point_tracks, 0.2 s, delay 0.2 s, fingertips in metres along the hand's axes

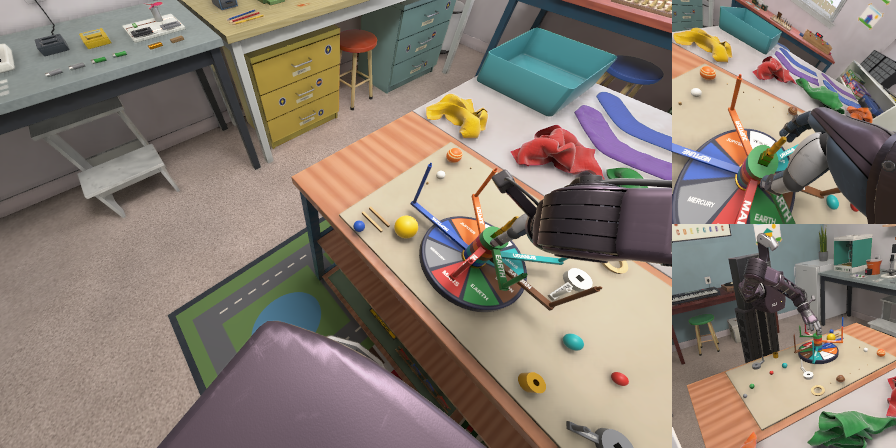R 298 16 427, -9 37 92, 89 -39 24, 56, tips 13 5 104, 20 73 105, 5 74 105, -8 34 55, -18 33 48. Base. Camera 514, 0 -53 -85
0: (582.0, 200.4, 0.316)
1: (494.8, 241.6, 0.418)
2: (527.3, 223.7, 0.436)
3 thumb: (0.013, 0.005, 0.104)
4 index: (0.020, 0.073, 0.105)
5 middle: (0.005, 0.074, 0.105)
6 ring: (-0.008, 0.034, 0.055)
7 little: (-0.018, 0.033, 0.048)
base: (0.000, 0.000, 0.000)

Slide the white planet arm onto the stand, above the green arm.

0: (632.9, 196.7, 0.301)
1: (533.1, 247.7, 0.396)
2: (551.5, 218.4, 0.424)
3 thumb: (0.012, 0.005, 0.104)
5 middle: (0.006, 0.074, 0.105)
6 ring: (-0.008, 0.033, 0.056)
7 little: (-0.018, 0.033, 0.050)
